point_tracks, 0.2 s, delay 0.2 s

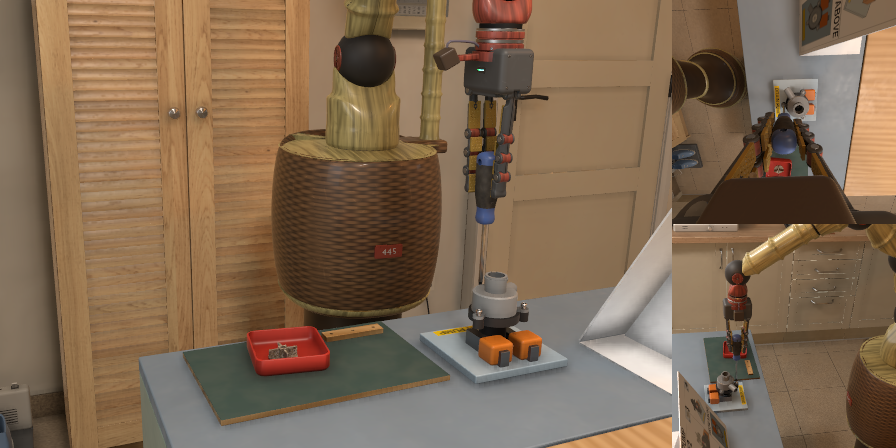R 214 -62 1024, -2 96 26, 40 25 -88, 30. Base. Camera 445, 2 -97 -26
0: (495.0, 91.6, 0.993)
1: (478.3, 175.3, 1.046)
2: (499.4, 182.3, 1.002)
base: (0.000, 0.000, 0.000)

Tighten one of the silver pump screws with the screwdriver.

0: (494.4, 96.6, 0.995)
1: (477.2, 180.7, 1.042)
2: (498.9, 186.1, 1.010)
